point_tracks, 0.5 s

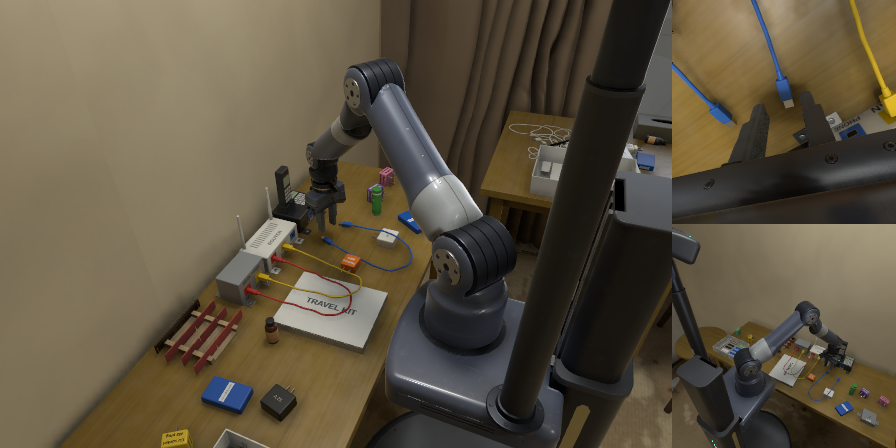R -25 -1 1371, 5 80 60, -68 46 -57, 34. Base. Camera 894, -4 -80 -60
0: (323.7, 187.0, 1.299)
1: (332.7, 218.4, 1.386)
2: (319.6, 227.2, 1.356)
base: (0.000, 0.000, 0.000)

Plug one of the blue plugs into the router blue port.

0: (324.5, 192.1, 1.309)
1: (333.4, 223.0, 1.396)
2: (320.3, 231.8, 1.366)
